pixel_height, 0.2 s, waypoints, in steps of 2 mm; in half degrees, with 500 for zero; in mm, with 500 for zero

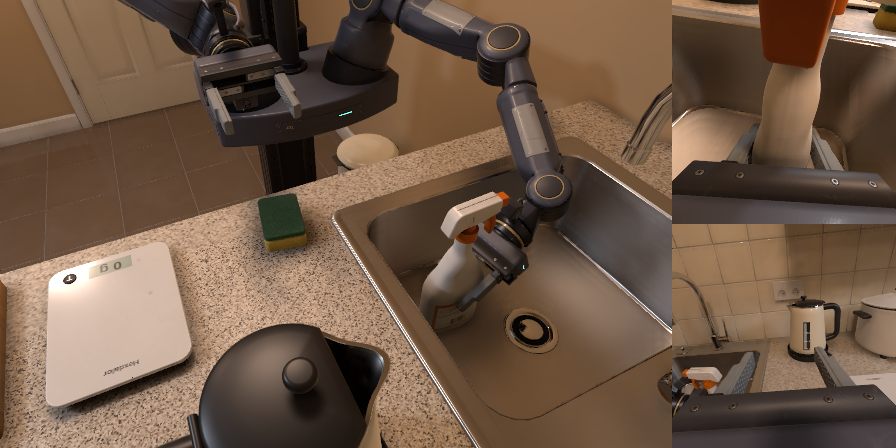R -101 296 500, 40 12 -91, -92 0 -40, 78. L 172 601 452, -74 47 -48, -54 0 84, 59. Camera 1427, -2 70 71, 100 2 0

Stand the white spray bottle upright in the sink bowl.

R260114565 L448289412500500500536
